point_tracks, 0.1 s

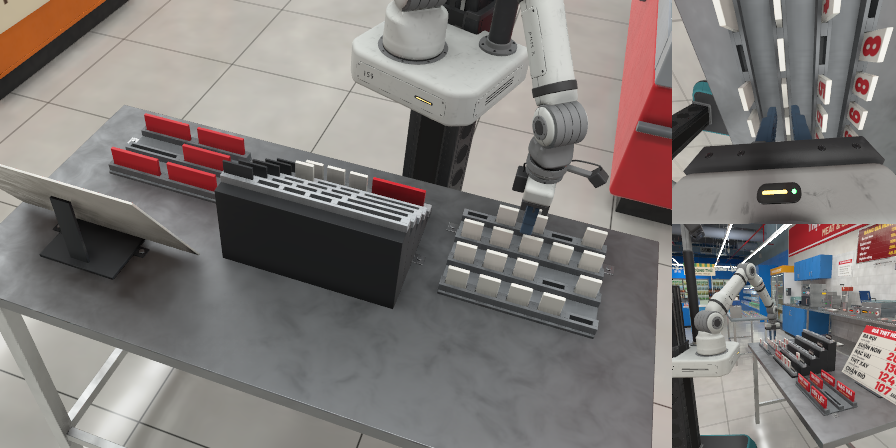R 356 -2 1264, -3 72 70, -34 65 -68, 20. Base. Camera 957, 3 -71 -70
0: (543.1, 172.1, 1.180)
1: (528.8, 214.9, 1.277)
2: (525.5, 229.0, 1.250)
base: (0.000, 0.000, 0.000)

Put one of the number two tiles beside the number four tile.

0: (548.6, 178.8, 1.181)
1: (534.3, 221.3, 1.278)
2: (531.2, 235.5, 1.251)
